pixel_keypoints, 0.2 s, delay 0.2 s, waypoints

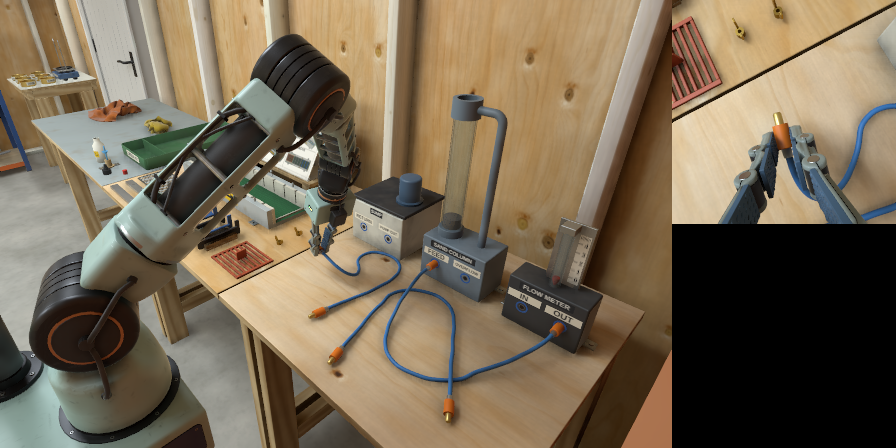R -38 54 1070, -16 66 73, 87 -26 43, 17. Base. Camera 670, -2 -86 -50

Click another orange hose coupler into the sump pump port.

R499481502492529511500528500 B500500500
